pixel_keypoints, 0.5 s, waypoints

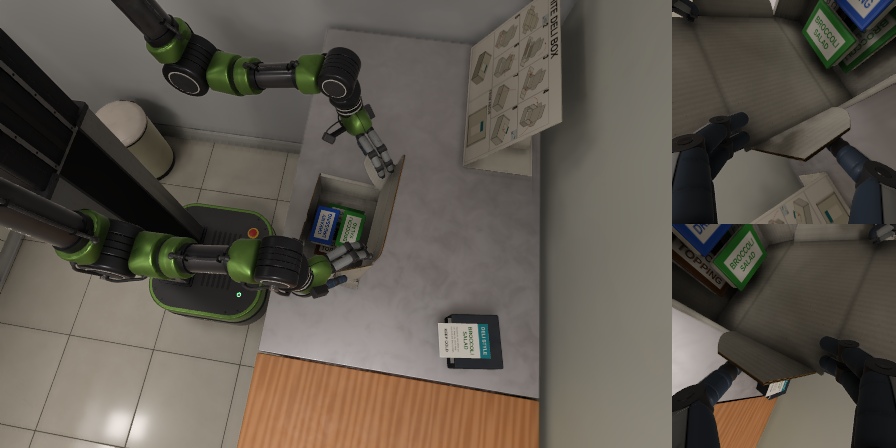R 34 89 897, 72 -9 68, 47 -65 -59, 78, tips 0 -48 145, 12 47 146, -12 47 146. L 98 -136 976, 47 80 37, -20 -31 93, 77, tips 0 48 145, 12 -47 146, -12 -45 146. Base. Camera 1084, -2 -34 -94

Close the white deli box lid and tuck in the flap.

R471594496503574496529557481t500501500i500500500m500501501 L522331512531408496557401493t500499500i500500500m500497500 B500500500
